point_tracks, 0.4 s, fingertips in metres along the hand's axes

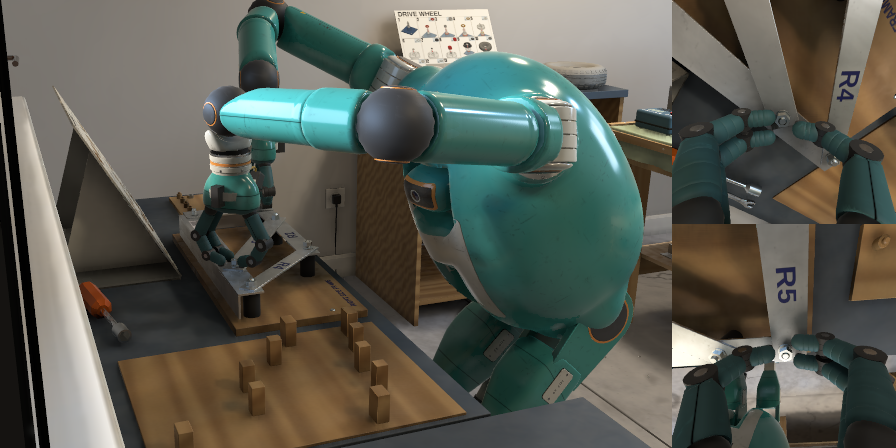R -140 -33 1586, -1 95 30, -35 -29 89, 16, tips 0 -17 129, 12 15 130, -12 17 131. L -154 62 1284, -1 95 31, 88 15 -45, 16, tips 0 17 130, 12 -16 131, -12 -16 130. Base. Camera 504, 1 -95 -30
0: (258.9, 142.2, 1.550)
1: (262.4, 208.1, 1.570)
2: (257.1, 202.9, 1.602)
3 thumb: (0.000, -0.017, 0.129)
4 index: (0.012, 0.015, 0.130)
5 middle: (-0.012, 0.017, 0.131)
10: (230.5, 187.6, 1.247)
11: (242.9, 266.5, 1.276)
12: (223.0, 262.3, 1.292)
13 thumb: (0.000, 0.017, 0.130)
14 index: (0.012, -0.016, 0.131)
15 middle: (-0.012, -0.016, 0.130)
base: (0.000, 0.000, 0.000)

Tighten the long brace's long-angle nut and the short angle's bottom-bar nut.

0: (260.3, 142.5, 1.548)
1: (269.6, 207.1, 1.577)
2: (252.6, 204.6, 1.591)
4 index: (0.012, 0.016, 0.130)
10: (232.7, 187.7, 1.249)
11: (247.4, 263.3, 1.290)
12: (223.2, 265.5, 1.281)
